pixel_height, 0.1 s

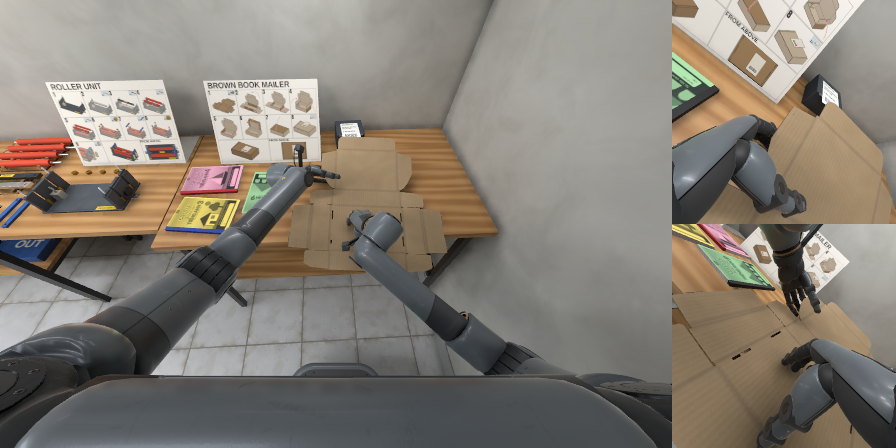R 68 622 405, 2 100 6, -25 -5 97, 94, tips 17 -8 123, 29 102 125, 6 103 124, -18 102 121. L -16 572 636, 91 36 21, 37 -50 -78, 70, tips 17 -4 124, 28 -90 124, 6 -90 125, -16 -90 121. Base. Head 0 54. Camera 647, 0 81 59, 100 0 0

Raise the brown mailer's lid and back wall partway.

R356235022481500497499t500500500i500500500m500498500r500500500 L331173074500500500499t500500500i500500500m500500500r500500500 B500500500
